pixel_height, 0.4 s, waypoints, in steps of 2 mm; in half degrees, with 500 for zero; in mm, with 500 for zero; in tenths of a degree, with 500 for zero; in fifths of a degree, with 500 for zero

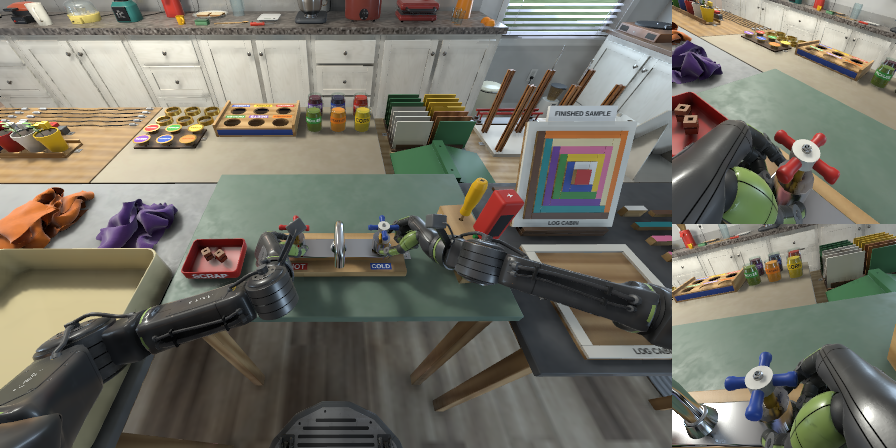R 116 487 382, -72 67 17, 24 1 97, 24, tips 15 18 124, 15 72 126, 7 43 74, -10 40 66, -22 39 59. L -97 488 375, 42 68 61, 82 0 -57, 23, tips 15 -22 125, 15 -76 126, 6 -43 75, -10 -40 66, -22 -39 59. Base. Head 0 48. Camera 1390, 0 74 67, 100 0 0

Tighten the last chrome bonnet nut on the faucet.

R383241451500522499481t503530491i504471490m500500497r500500497l501500498 L293241451500522500482t502476493i503525494m500500497r500500497l501499497 B500500500
